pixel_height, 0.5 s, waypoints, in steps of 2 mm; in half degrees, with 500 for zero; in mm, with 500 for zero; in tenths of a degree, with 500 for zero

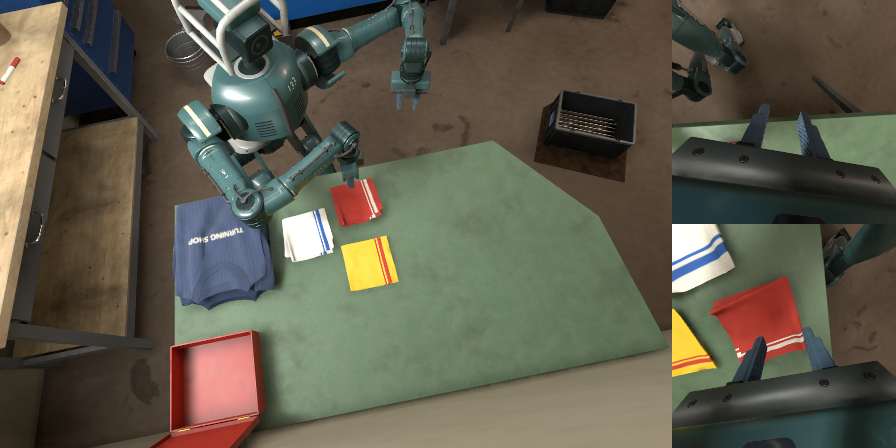R -33 941 552, 1 100 1, -15 -1 99, 49. L 157 890 778, 1 100 0, 99 -1 -11, 38. Base. Camera 1843, -7 92 38, 100 8 0

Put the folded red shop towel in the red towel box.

R352187406490494498500 L406104476 B500500500
